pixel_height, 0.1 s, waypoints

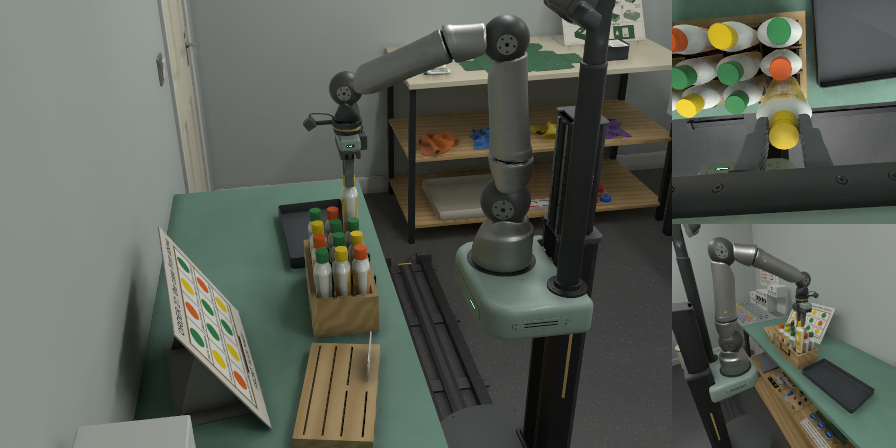R -1 751 1642, -1 100 0, -11 0 99, 28. Base. Camera 1032, -2 47 88, 100 4 0

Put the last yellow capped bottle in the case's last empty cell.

R348191244500501498490 B500501500
